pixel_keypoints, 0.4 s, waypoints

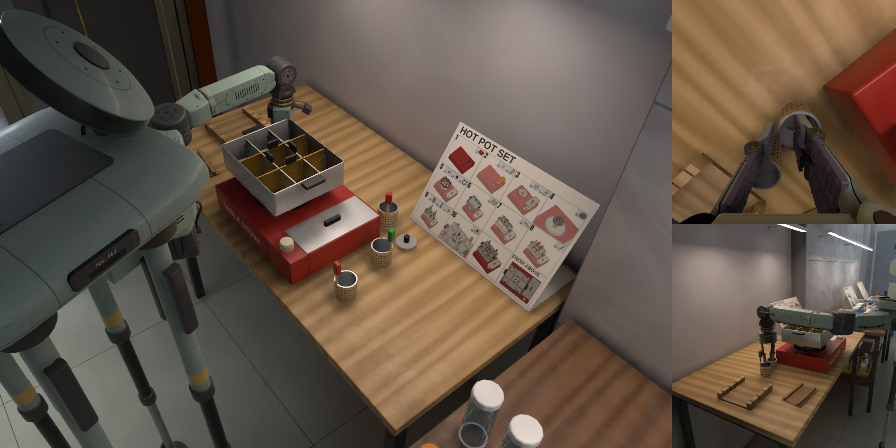R -157 -252 1758, 0 73 68, -6 68 -73, 25. Base. Camera 1080, 0 -73 -68

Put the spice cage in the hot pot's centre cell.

R447329500450374497448383502
